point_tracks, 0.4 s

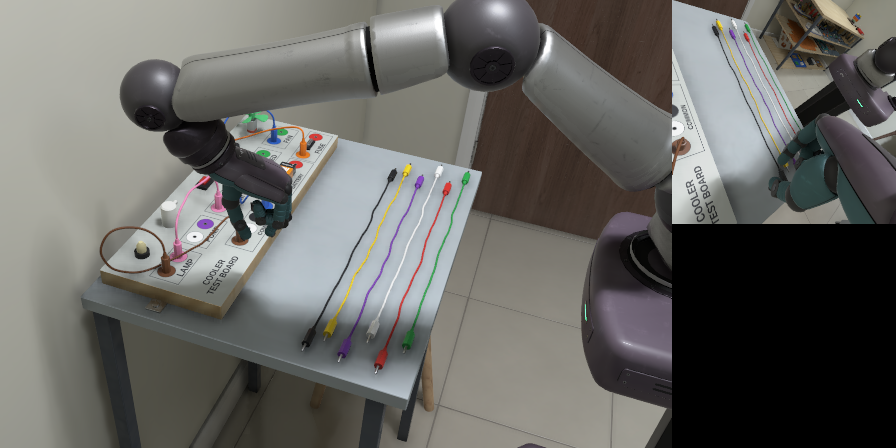R -102 7 921, -6 81 59, 96 -12 27, 8, tips 15 31 124, 15 63 125, 6 44 75, -10 40 66, -21 39 59. Base. Camera 1534, 7 -79 -61
0: (257.2, 148.4, 0.851)
1: (246.8, 229.4, 0.917)
2: (267.7, 226.9, 0.925)
3: (0.015, 0.031, 0.124)
4: (0.015, 0.063, 0.125)
5: (0.006, 0.044, 0.075)
6: (-0.010, 0.040, 0.066)
7: (-0.021, 0.039, 0.059)
base: (0.000, 0.000, 0.000)

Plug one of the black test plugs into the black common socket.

0: (303.9, 157.7, 0.872)
1: (280.3, 246.3, 0.908)
2: (301.2, 250.9, 0.903)
4: (0.015, 0.063, 0.126)
6: (-0.010, 0.041, 0.065)
7: (-0.021, 0.040, 0.059)
